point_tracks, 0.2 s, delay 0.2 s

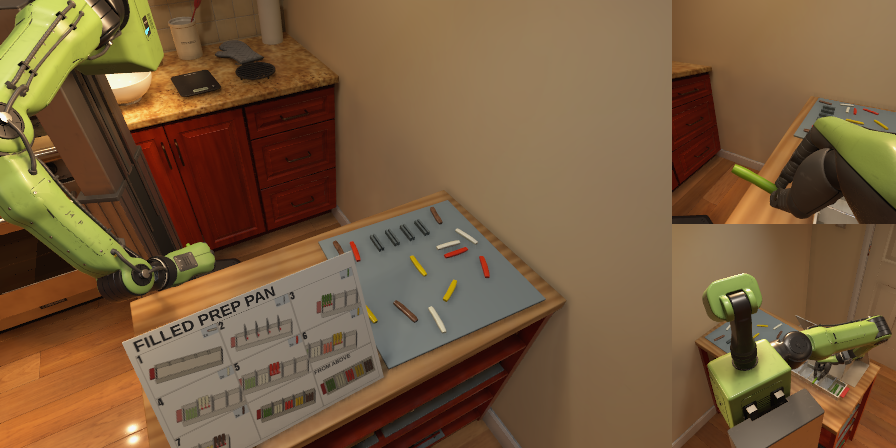R -309 90 880, -17 28 95, 85 -45 29, 0, tips 15 37 125, 16 54 126, 6 44 64, -10 42 57. Base. Camera 830, -1 -72 -69
0: (188.2, 251.7, 0.766)
1: (193.8, 265.0, 0.877)
2: (202.2, 260.7, 0.883)
3: (0.015, 0.037, 0.125)
4: (0.016, 0.054, 0.126)
5: (0.006, 0.044, 0.064)
6: (-0.010, 0.042, 0.057)
base: (0.000, 0.000, 0.000)

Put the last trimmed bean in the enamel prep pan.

0: (149.3, 265.7, 0.787)
1: (167.2, 279.6, 0.899)
2: (175.5, 275.2, 0.902)
3: (0.016, 0.045, 0.122)
4: (0.017, 0.046, 0.123)
6: (-0.010, 0.041, 0.058)
